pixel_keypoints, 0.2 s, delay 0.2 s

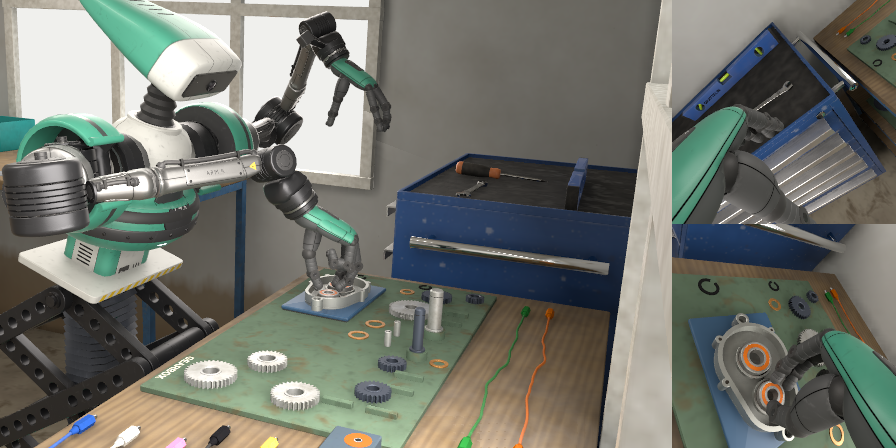R -11 93 1222, -5 97 23, 96 -2 28, 17, tips 15 29 124, 24 60 125, 6 62 125, -10 40 65, -21 38 59. L 42 -214 1601, -5 97 23, -92 -13 37, 96, tips 15 12 123, 21 -106 124, 4 -106 125, -13 -107 122, -28 -104 102. Base. Camera 422, 5 -97 -23

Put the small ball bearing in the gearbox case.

R496486502485594503500592501t500506499i499497499m500496499r500500501l500500500 L522263500 B500500500
